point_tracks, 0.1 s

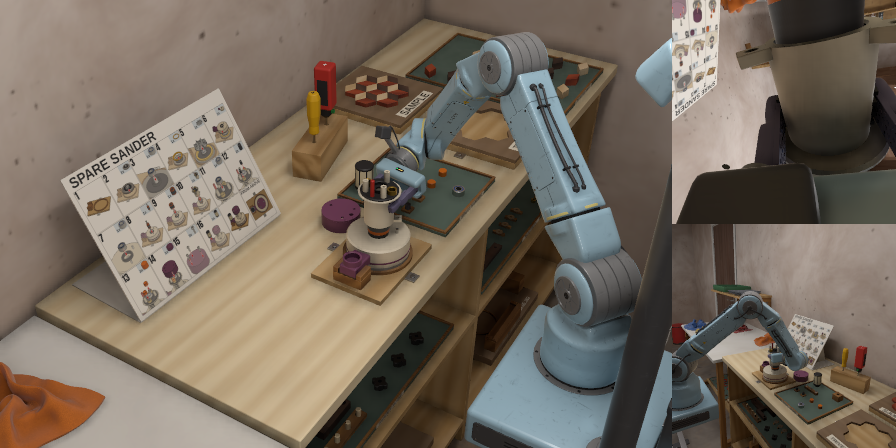R 65 -59 1734, -65 60 -45, 74 39 -54, 57. Base. Camera 1948, -1 -80 -60
0: (405.8, 158.1, 1.788)
1: (353.2, 185.7, 1.755)
2: (383.1, 200.5, 1.713)
base: (0.000, 0.000, 0.000)

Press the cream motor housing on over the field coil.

0: (405.7, 160.2, 1.791)
1: (354.9, 188.7, 1.755)
2: (381.2, 201.7, 1.718)
